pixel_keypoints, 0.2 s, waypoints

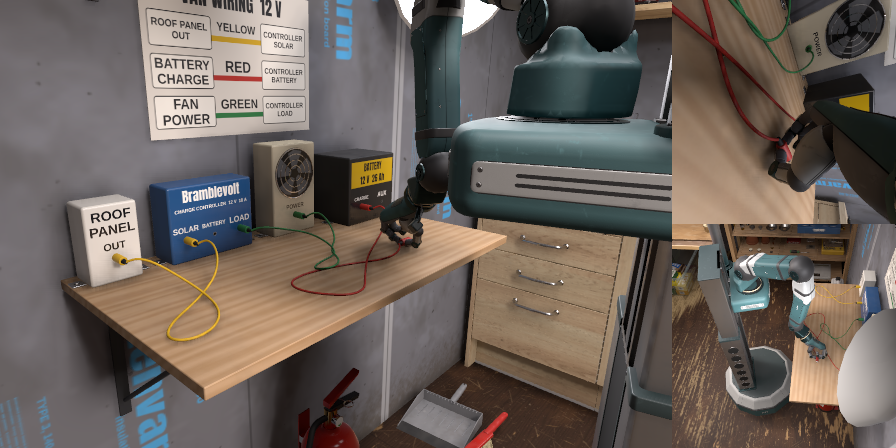R 149 44 1024, 29 75 60, -72 -24 65, 3, tips 18 33 106, 18 58 107, 6 43 71. Base. Camera 322, 1 -96 -27

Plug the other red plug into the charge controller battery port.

R555448493570515496564513492t502519490i504483489m500500498 B500500500
